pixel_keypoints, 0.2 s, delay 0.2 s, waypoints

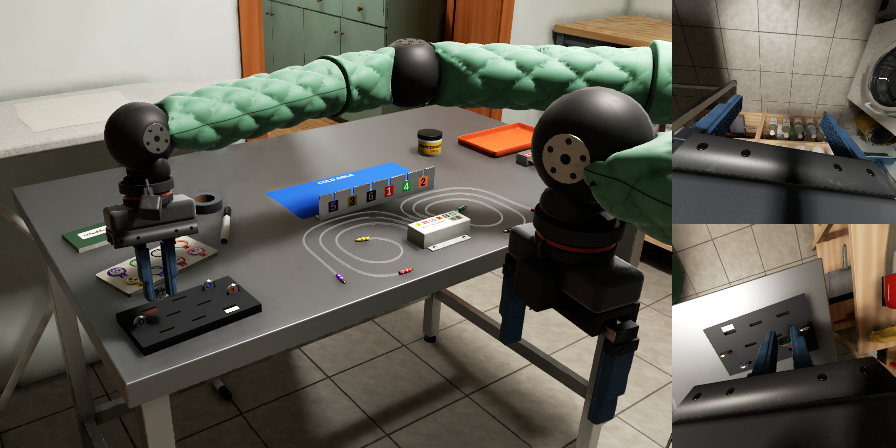R -240 88 918, 5 96 26, -86 18 -48, 19. L 195 127 604, 0 90 44, 41 40 -82, 110. Camera 546, 0 -90 -44

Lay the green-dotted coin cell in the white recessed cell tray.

R300427600319547557295551565 L735534501
